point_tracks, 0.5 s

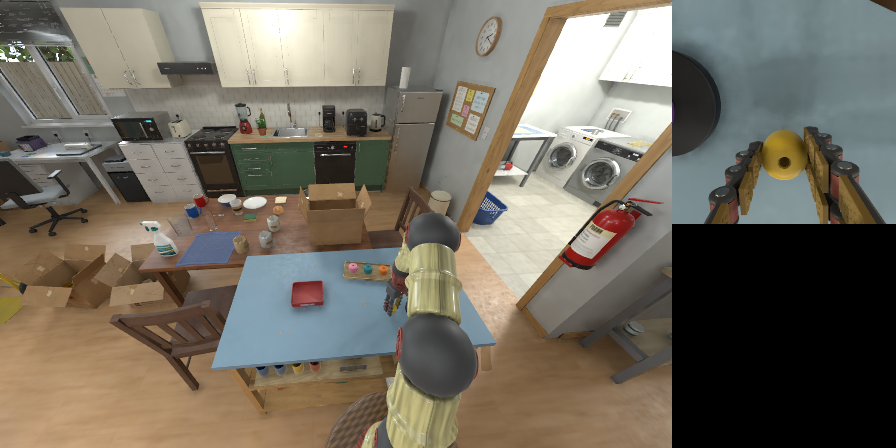R 263 390 1045, -1 80 61, -87 29 -39, 40. Base. Camera 999, 0 -79 -61
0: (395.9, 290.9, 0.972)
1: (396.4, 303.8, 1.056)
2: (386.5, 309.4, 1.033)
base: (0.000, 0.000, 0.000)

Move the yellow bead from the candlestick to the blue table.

0: (395.1, 294.2, 0.985)
1: (397.0, 305.8, 1.074)
2: (384.3, 313.1, 1.043)
